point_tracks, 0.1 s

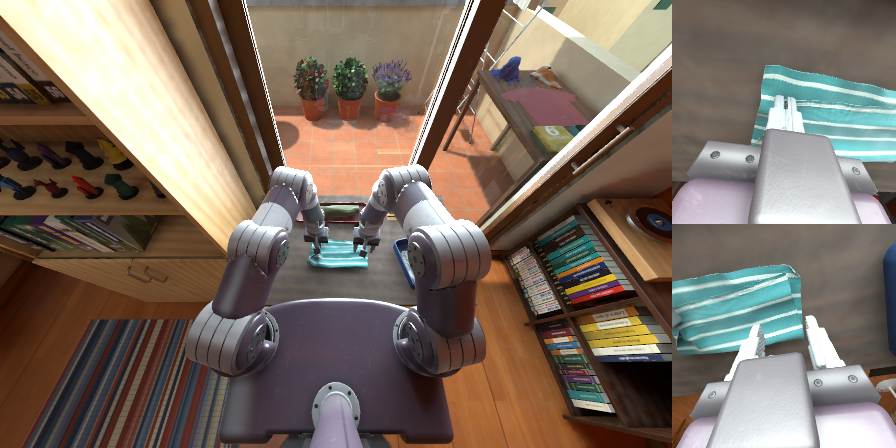R 110 99 910, -2 54 84, 100 7 -2, 54. L -77 95 978, 0 53 85, 100 7 -5, 3. Base. Head 0 57. Camera 895, 0 -54 -84
0: (366.3, 232.5, 0.809)
1: (353.0, 246.8, 0.911)
2: (371.3, 248.1, 0.909)
10: (315.2, 230.8, 0.877)
11: (320.0, 244.9, 0.978)
12: (314.7, 244.5, 0.979)
base: (0.000, 0.000, 0.000)
head: (0.000, 1.001)

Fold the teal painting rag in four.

0: (366.2, 232.5, 0.809)
1: (352.9, 246.8, 0.911)
2: (371.2, 248.1, 0.909)
10: (315.0, 231.0, 0.878)
11: (319.8, 245.0, 0.979)
12: (314.5, 244.6, 0.980)
head: (-0.002, 1.001)
